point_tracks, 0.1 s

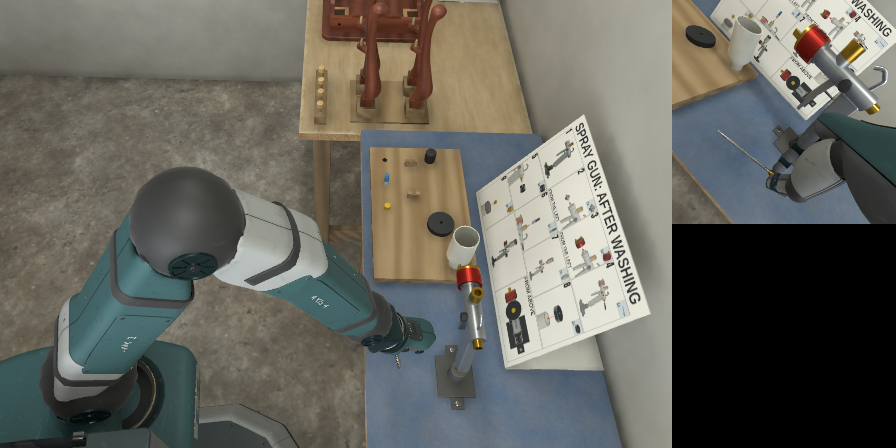R 111 221 978, -18 51 84, 97 -3 23, 0, tips 16 36 124, 16 54 126, 6 44 66. Base. Camera 1831, 2 -55 -83
0: (418.5, 322.6, 0.877)
1: (392.1, 347.4, 0.975)
2: (402.7, 346.5, 0.980)
3: (0.016, 0.036, 0.124)
4: (0.016, 0.054, 0.126)
5: (0.006, 0.044, 0.066)
base: (0.000, 0.000, 0.000)

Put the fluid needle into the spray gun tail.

0: (418.4, 322.3, 0.877)
1: (392.1, 347.2, 0.975)
2: (402.7, 346.3, 0.980)
3: (0.017, 0.041, 0.123)
4: (0.017, 0.048, 0.124)
base: (-0.008, 0.000, -0.002)
